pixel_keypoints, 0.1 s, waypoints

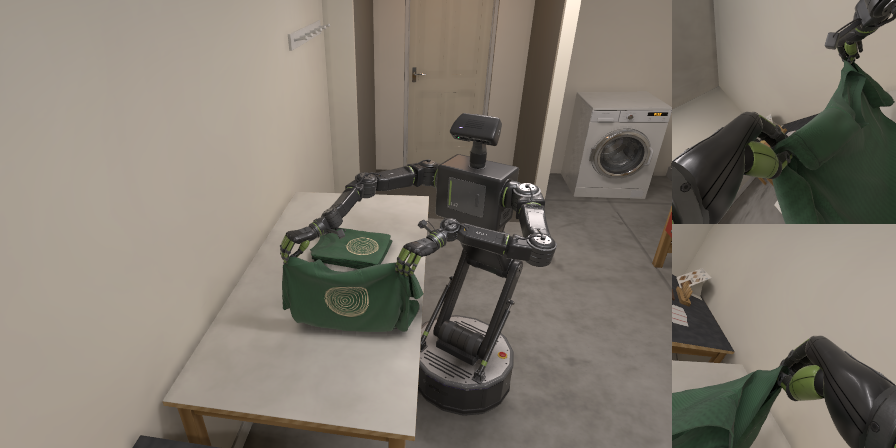R -166 129 1600, -46 89 9, -68 -29 -67, 0, tips 18 50 121, 20 60 127, 4 50 123, -13 49 122, -27 51 109. L 224 157 1541, -46 88 10, 69 28 67, 0, tips 17 -47 121, 23 -59 127, 5 -55 125, -13 -49 122, -28 -51 109. Base. Camera 1201, -6 -87 -49

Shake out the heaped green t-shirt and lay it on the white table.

R467509500454555499450553499t501524486i500474489m500496497r500502500l499501500 L581522500566569500563568500t503475486i496523489m500509496r500499500l500500500 B500500500
